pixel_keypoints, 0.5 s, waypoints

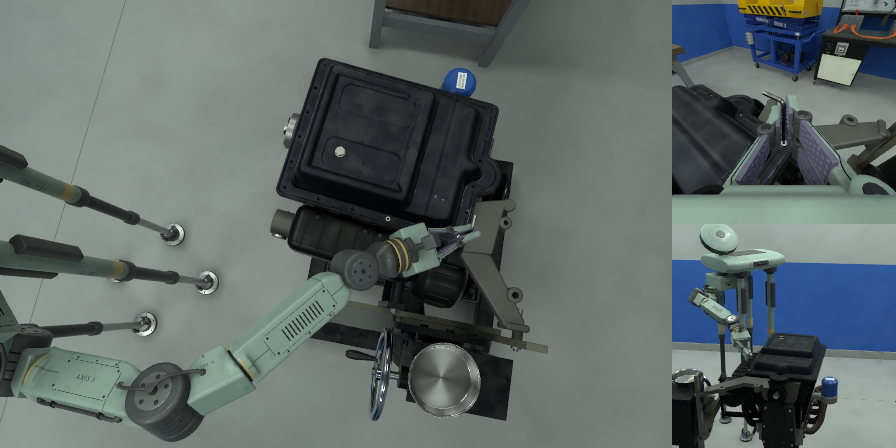R 252 18 873, 89 -25 37, 33 93 -16, 4. Camera 1885, 0 -17 -99

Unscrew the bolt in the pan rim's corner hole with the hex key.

R575524503626505500629519501
